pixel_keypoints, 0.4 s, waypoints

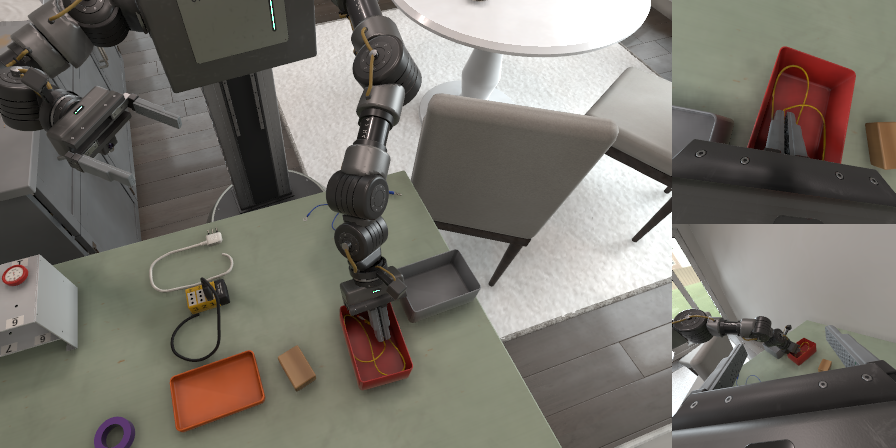R -269 -111 628, 93 36 -9, -35 78 -52, 110. L 89 209 835, 21 91 35, -94 29 -18, 3. Camera 846, -1 -56 -83

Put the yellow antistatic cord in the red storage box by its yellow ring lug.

R242342500 L532578503539660504547655503
